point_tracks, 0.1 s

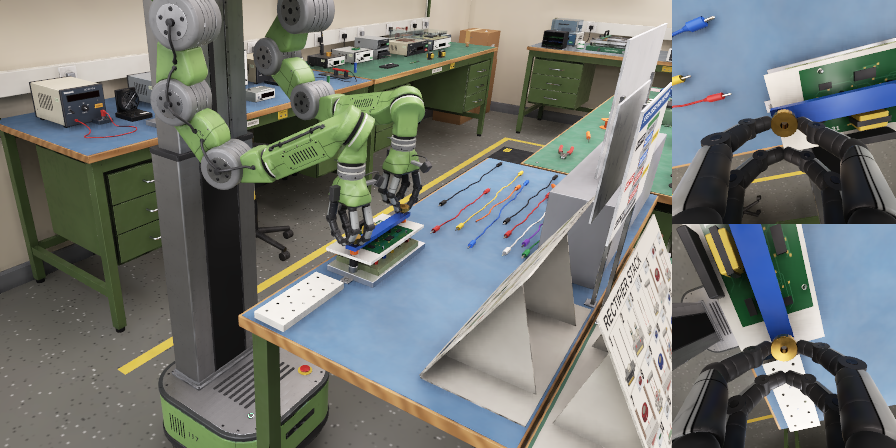R 28 32 1254, -3 90 43, 62 35 -70, 24, tips 18 -19 147, 18 21 147, -18 7 142, -18 -5 142. L 160 -52 1439, -3 90 43, -77 25 -58, 24, tips 18 20 147, 18 -20 146, -18 -6 142, -18 6 142. Base. Camera 1472, 3 -90 -43
0: (349.5, 187.4, 1.202)
1: (341.3, 233.7, 1.270)
2: (353.8, 241.0, 1.239)
3: (0.018, -0.019, 0.147)
4: (0.018, 0.021, 0.147)
5: (-0.018, 0.007, 0.142)
6: (-0.018, -0.005, 0.142)
10: (401.1, 158.1, 1.388)
11: (391.2, 204.7, 1.427)
12: (403.3, 200.7, 1.452)
13: (0.018, 0.020, 0.147)
14: (0.018, -0.020, 0.146)
15: (-0.018, -0.006, 0.142)
16: (-0.018, 0.006, 0.142)
base: (0.000, 0.000, 0.000)

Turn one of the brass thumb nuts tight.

0: (350.9, 187.7, 1.200)
1: (340.9, 234.6, 1.264)
2: (356.6, 240.9, 1.239)
3: (0.018, -0.019, 0.146)
4: (0.018, 0.021, 0.146)
5: (-0.018, 0.007, 0.141)
6: (-0.018, -0.005, 0.141)
10: (400.5, 158.5, 1.385)
11: (391.8, 205.7, 1.421)
12: (401.4, 200.5, 1.453)
13: (0.019, 0.020, 0.146)
14: (0.018, -0.021, 0.146)
15: (-0.018, -0.006, 0.141)
16: (-0.018, 0.006, 0.141)
